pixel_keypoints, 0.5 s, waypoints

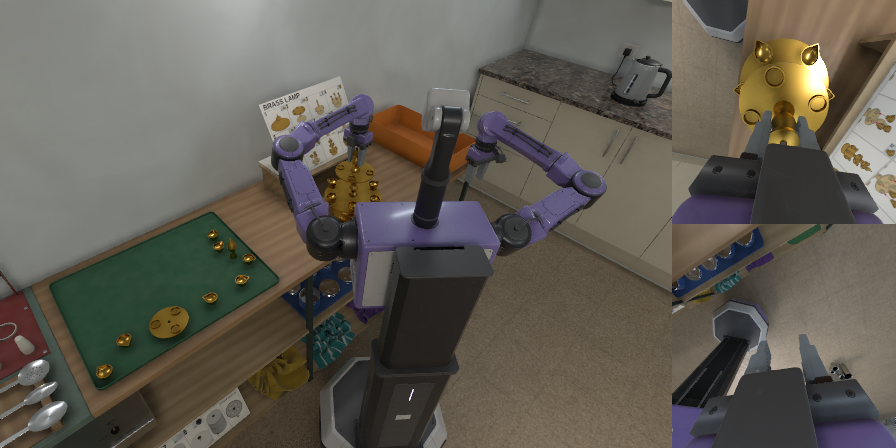R 496 -167 1420, -4 75 66, 88 -29 38, 42. L 74 -235 1461, -4 74 67, -77 -45 45, 35. Base. Camera 1832, 4 -74 -67

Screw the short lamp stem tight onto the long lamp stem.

R646386500 L522360500516399502522408499 B500500500
